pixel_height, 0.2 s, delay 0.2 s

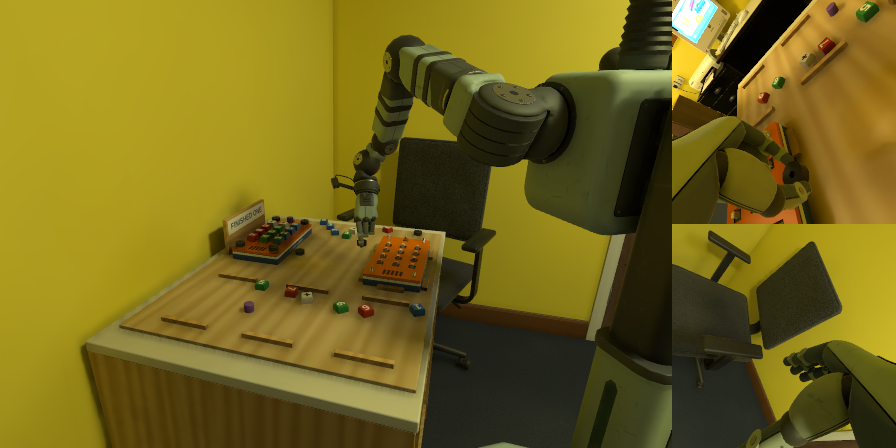R 606 188 1074, 0 100 0, -13 0 99, 81, tips 13 -10 103, 18 89 104, 3 90 105, -11 90 102. L 63 361 901, 0 100 2, 4 -2 100, 11, tips 13 -23 104, 13 -56 106, 6 -38 55, -8 -35 49. Base. Camera 433, 0 33 94, 100 0 0

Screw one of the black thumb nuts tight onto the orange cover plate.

R553158245 L385225081500501500489t500493499i501507499m500500500r500500500 B500500500
